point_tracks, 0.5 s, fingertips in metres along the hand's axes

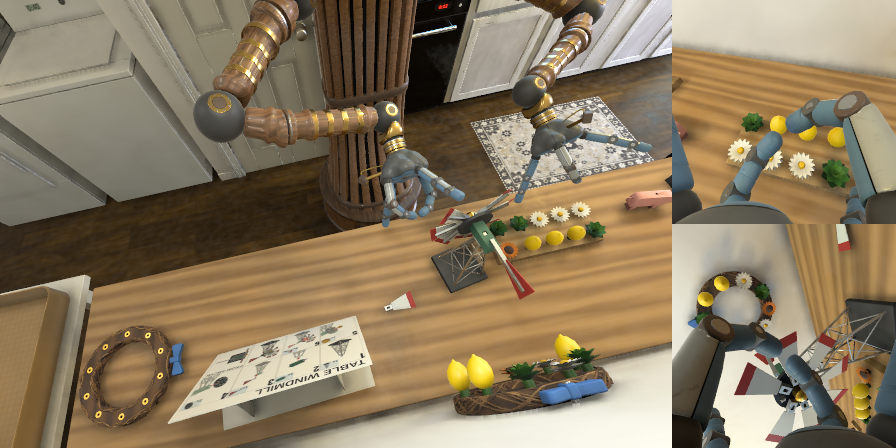R 214 -17 800, 30 95 -9, 86 -23 45, 12, tips 0 -16 163, 145 0 158, 0 16 163, -143 0 160. L 656 -114 838, 43 90 -8, -58 21 -79, 13, tips 0 16 163, 146 0 158, 0 -16 163, -146 0 158. Base. Camera 1754, -9 -46 -88
0: (402.9, 173.1, 0.811)
1: (413.0, 217.7, 0.793)
2: (422.3, 215.0, 0.807)
3 thumb: (0.000, -0.016, 0.163)
4 index: (0.145, 0.000, 0.158)
5 middle: (0.000, 0.016, 0.163)
6 ring: (-0.143, 0.000, 0.160)
10: (555.7, 141.9, 0.847)
11: (577.3, 181.4, 0.825)
12: (576.8, 180.2, 0.851)
13 thumb: (0.000, 0.016, 0.163)
14 index: (0.146, 0.000, 0.158)
15 middle: (0.000, -0.016, 0.163)
16 ring: (-0.146, 0.000, 0.158)
base: (0.000, 0.000, 0.000)

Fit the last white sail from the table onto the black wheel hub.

0: (401.3, 180.3, 0.717)
1: (408.8, 231.4, 0.729)
2: (415.9, 226.9, 0.750)
3 thumb: (0.000, -0.015, 0.163)
6 ring: (-0.146, 0.000, 0.157)
10: (555.7, 141.9, 0.847)
11: (577.3, 181.5, 0.825)
12: (576.8, 180.3, 0.851)
14 index: (0.145, 0.000, 0.158)
